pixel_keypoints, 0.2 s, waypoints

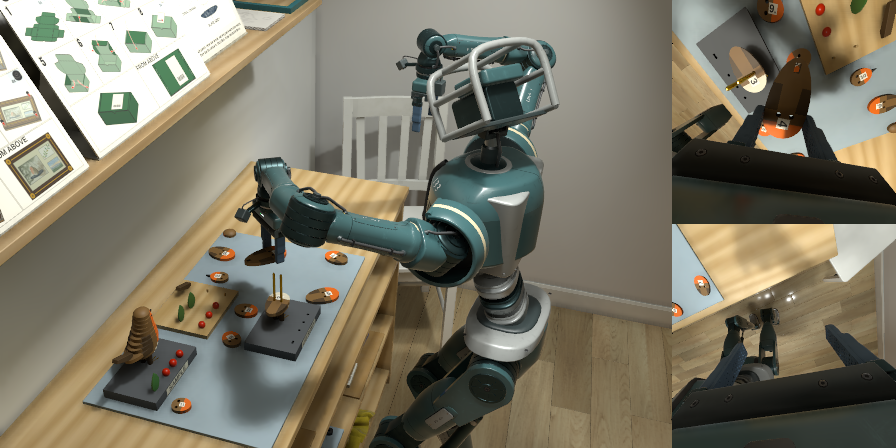R 237 -282 1959, -2 85 53, 45 -46 76, 110. L -146 63 1700, -2 85 53, -53 -46 72, 53. Base. Camera 1979, 2 -85 -53

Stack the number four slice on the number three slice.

R591279500 L436473486429532481447547491 B500500500
